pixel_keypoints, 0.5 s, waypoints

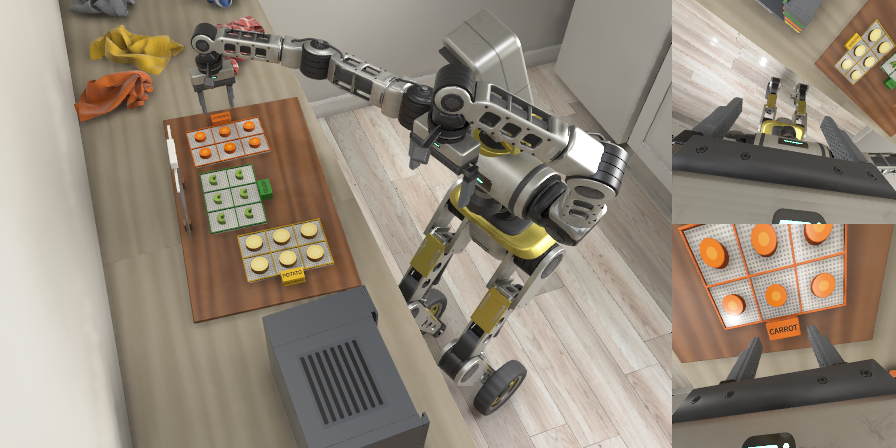R -323 -325 1882, 3 68 73, -95 26 -20, 64. L 183 -77 1219, 0 63 78, -64 -59 48, 110. Base. Camera 1330, 0 -63 -78

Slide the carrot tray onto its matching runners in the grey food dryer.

R378288521399337520370346521 L609360500 B500500500
